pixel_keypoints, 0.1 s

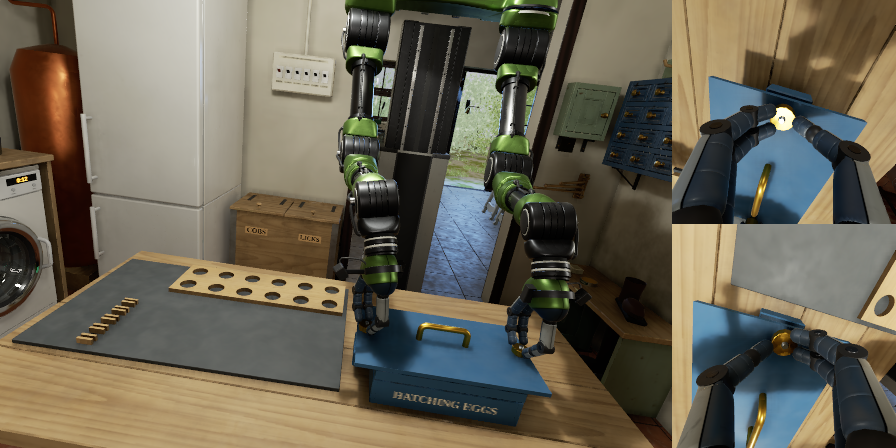R 61 187 718, -15 89 44, -29 -46 84, 19, tips 0 -20 145, 12 15 145, -12 17 145. L 354 227 699, -12 89 44, 5 45 -89, 17, tips 0 18 144, 12 -17 146, -12 -16 146. Base. Camera 501, 12 -94 -32

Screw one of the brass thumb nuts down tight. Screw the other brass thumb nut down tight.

R544563511538653503523633499t500498500i500502500m500502500 L711602509695691500677668502t500502500i500497500m500498500 B500500500
